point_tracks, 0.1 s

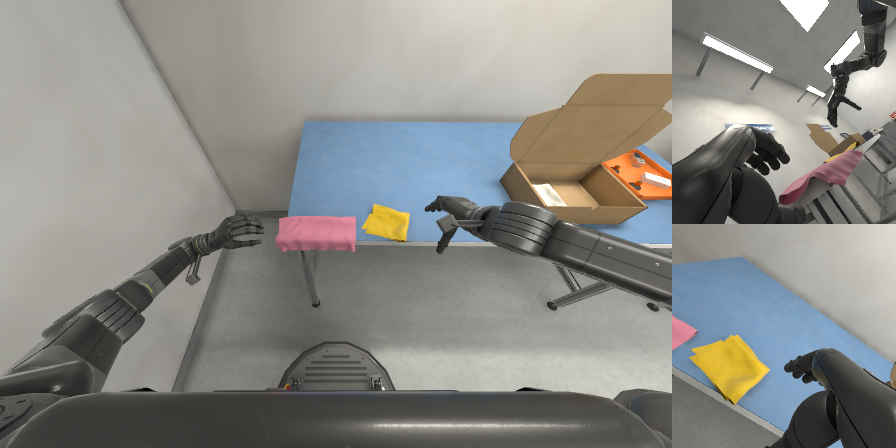R 251 9 568, -10 48 87, 0 -88 48, 96, tips 15 -12 123, 21 105 124, 4 106 125, -13 107 122, -28 104 102. L -237 37 682, 89 1 45, -38 58 72, 50, tips 15 -14 124, 21 -79 126, 4 -79 125, -13 -80 122, -28 -81 110. Base. Head 0 52. Camera 1381, 0 -59 -81
0: (462.4, 199.7, 0.463)
1: (439.3, 248.0, 0.540)
2: (429.4, 207.5, 0.596)
3: (0.015, -0.012, 0.123)
4: (0.021, 0.105, 0.124)
5: (0.004, 0.106, 0.125)
6: (-0.013, 0.107, 0.122)
7: (-0.028, 0.104, 0.102)
10: (212.4, 235.8, 0.628)
11: (255.9, 241.3, 0.707)
12: (258.7, 228.8, 0.657)
13: (0.015, -0.014, 0.124)
14: (0.021, -0.079, 0.126)
15: (0.004, -0.079, 0.125)
16: (-0.013, -0.080, 0.122)
17: (-0.028, -0.081, 0.110)
base: (0.000, 0.000, 0.000)
head: (-0.001, 0.901)

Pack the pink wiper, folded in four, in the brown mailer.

0: (463.9, 198.3, 0.465)
1: (441.0, 247.4, 0.539)
2: (430.6, 207.3, 0.597)
5: (0.004, 0.107, 0.125)
10: (222.0, 231.6, 0.649)
11: (263.5, 238.8, 0.725)
12: (266.6, 227.0, 0.672)
14: (0.021, -0.079, 0.125)
